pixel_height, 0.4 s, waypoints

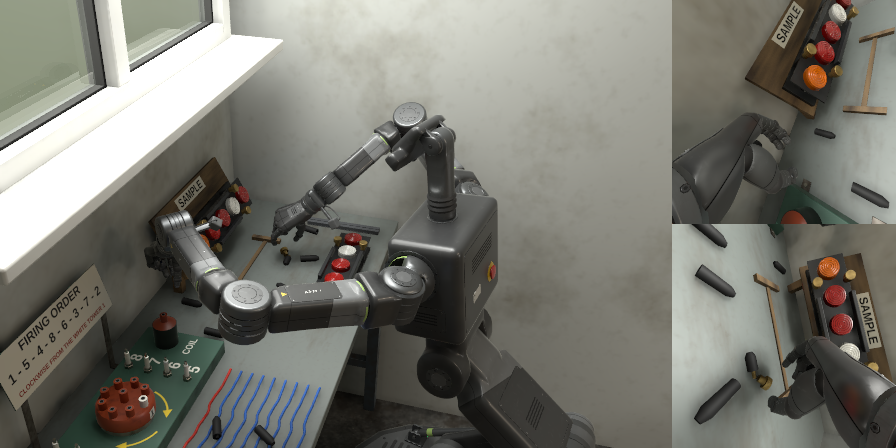R -123 1075 1728, -18 91 37, -91 -1 -41, 32, tips 15 14 125, 15 79 125, 7 44 74, -10 40 66, -22 39 59. L -374 980 1398, 0 100 0, 53 0 -85, 35, tips 14 -22 124, 24 -72 126, 6 -72 125, -10 -40 66, -22 -39 59. Base. Camera 1132, 1 51 86, 100 -2 0

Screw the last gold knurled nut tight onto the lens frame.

R285241050502496499499t500500500i500500500m500500500r501500500l500500499 L172276152500500500501t500500500m499500501r500500500l500500499 B500500500
